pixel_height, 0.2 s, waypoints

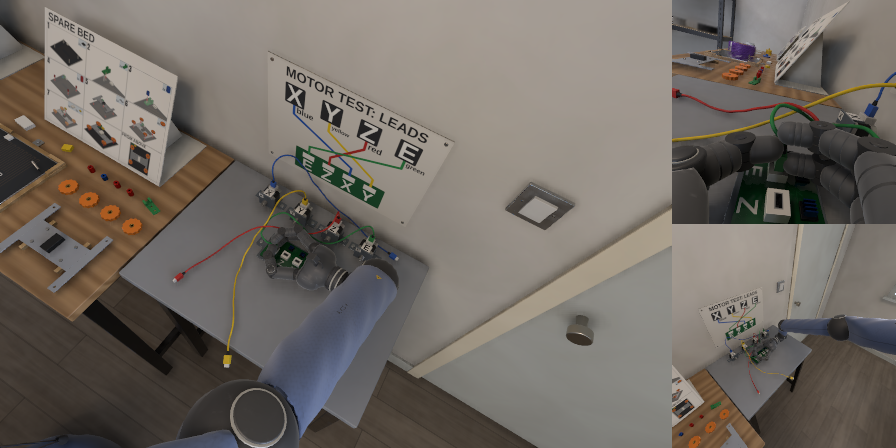R -42 796 446, -82 16 55, 52 -17 84, 0, tips 0 -12 158, 15 4 159, -15 10 160. Base. Camera 838, 12 83 54, 99 -15 0

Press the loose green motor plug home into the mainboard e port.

R270246029503500503500t500516489i500488492m500482490 B500500500
